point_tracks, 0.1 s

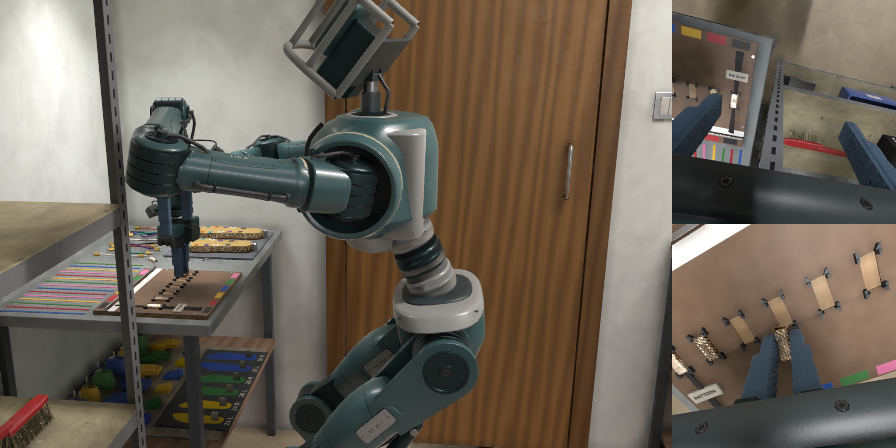R -361 108 1659, 0 97 26, 34 -24 91, 13. L -311 -5 1390, 0 97 26, -12 25 -96, 110. Base. Camera 582, 0 -97 -26
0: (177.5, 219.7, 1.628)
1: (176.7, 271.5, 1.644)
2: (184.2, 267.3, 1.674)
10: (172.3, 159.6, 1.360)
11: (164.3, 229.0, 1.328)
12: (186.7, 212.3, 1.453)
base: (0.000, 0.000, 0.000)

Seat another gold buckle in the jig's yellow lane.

0: (167.2, 226.8, 1.603)
1: (168.0, 279.2, 1.620)
2: (173.0, 275.1, 1.648)
10: (172.2, 159.6, 1.360)
11: (164.3, 229.0, 1.328)
12: (186.7, 212.3, 1.453)
